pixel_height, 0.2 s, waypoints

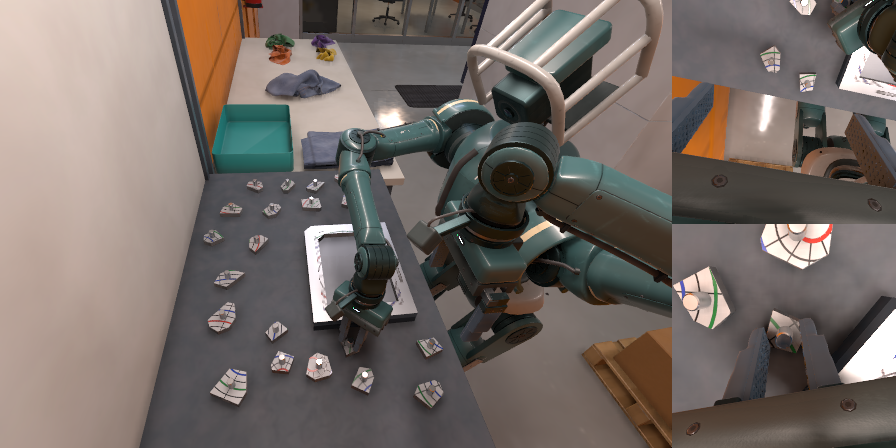R 71 654 354, -13 97 -20, -82 1 57, 26. L 183 369 273, 0 100 0, -13 0 99, 110. Base. Camera 693, 4 68 74, 100 -6 0

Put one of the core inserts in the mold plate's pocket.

R350340034 L452292324 B499500500
